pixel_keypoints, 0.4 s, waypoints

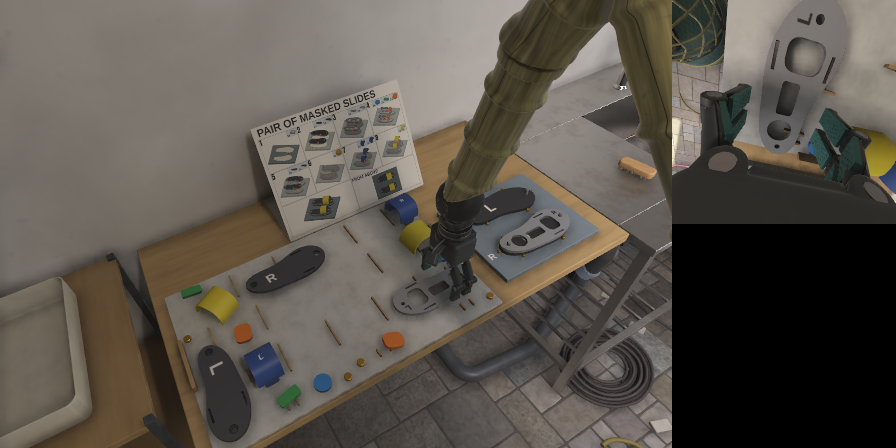R 242 117 982, 6 70 71, -48 -61 64, 87. Base. Camera 853, -7 -70 -71

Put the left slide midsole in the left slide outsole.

R612533517 B500500500
